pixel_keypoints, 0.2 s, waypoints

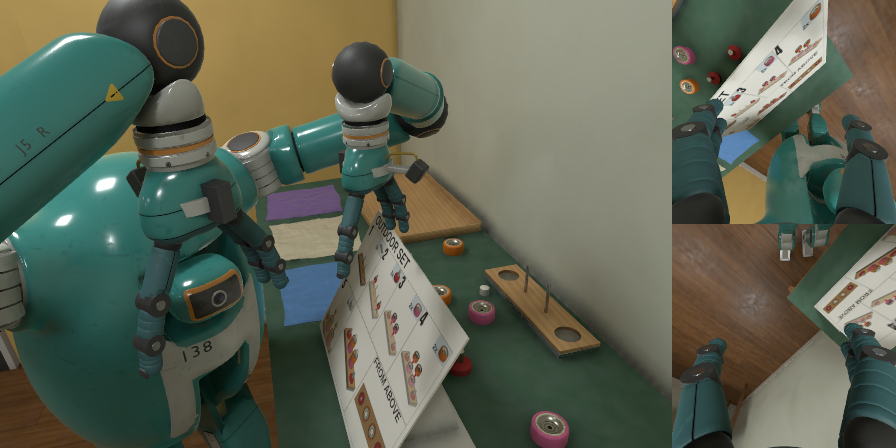R -110 80 443, 9 90 43, 57 -40 71, 126, tips 0 -75 146, 12 74 147, -12 74 147. L 52 27 679, 9 90 43, -57 40 -72, 126, tips 0 75 145, 12 -74 147, -12 -74 147. Base. Camera 667, -9 -90 -43

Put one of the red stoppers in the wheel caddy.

R353451497316699497434573498 L535405503514560501563494504t500499500i500501500m500501500 B500500500
